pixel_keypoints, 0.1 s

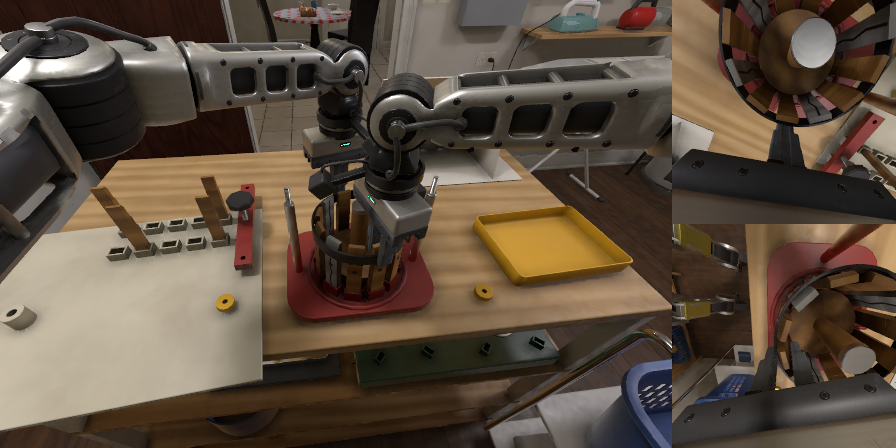R 66 40 425, 0 72 69, -38 -64 67, 20. L 5 -64 530, 0 71 70, -92 27 -27, 0. Base. Head 5 44. Camera 463, 0 -72 -70

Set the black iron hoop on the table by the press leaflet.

R554425468549539480538514474 L504345473497442475510437478 E501500
